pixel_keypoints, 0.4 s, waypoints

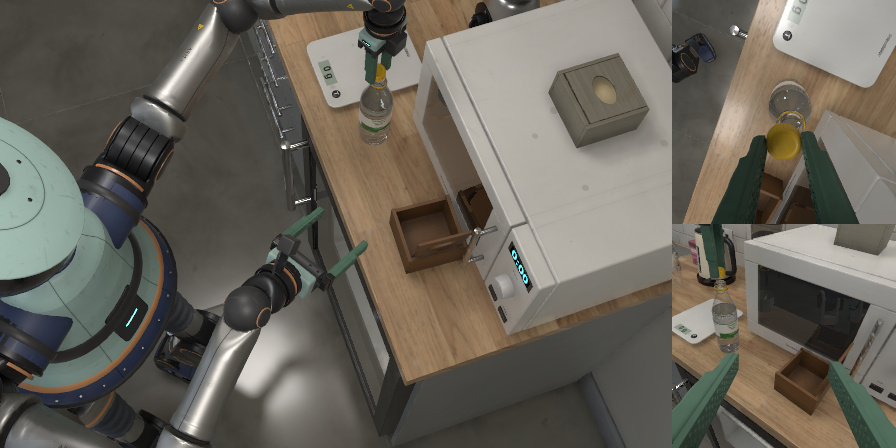R 4 12 1410, 58 -49 66, 77 59 -24, 80. L 76 -276 1574, -2 39 92, 68 -68 30, 31. Camera 2507, 1 -38 -92

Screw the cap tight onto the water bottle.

R456567500 L545217509544268505538280511
